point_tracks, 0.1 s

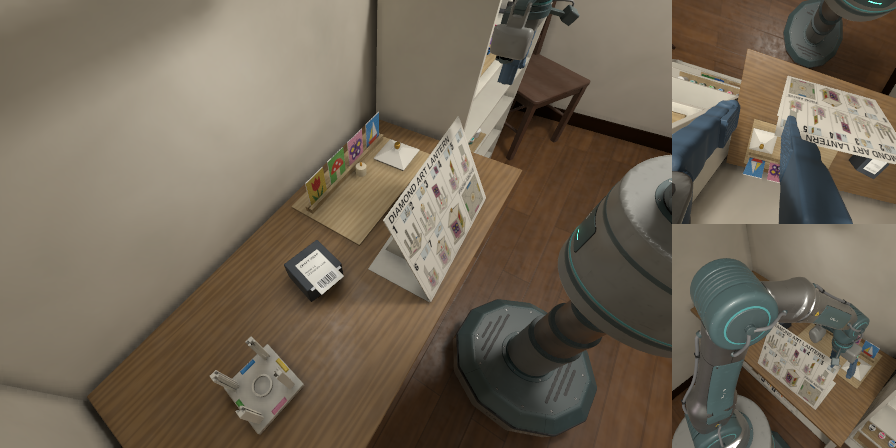R 397 -341 735, 10 59 80, -59 69 -43, 54. Base. Camera 823, -9 -59 -80
0: (525.9, 18.9, 0.638)
1: (511.8, 68.5, 0.750)
2: (500.4, 84.0, 0.719)
base: (0.000, 0.000, 0.000)

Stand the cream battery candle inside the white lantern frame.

0: (526.5, 18.8, 0.637)
1: (512.3, 68.4, 0.749)
2: (500.9, 84.0, 0.718)
base: (0.034, 0.046, -0.001)
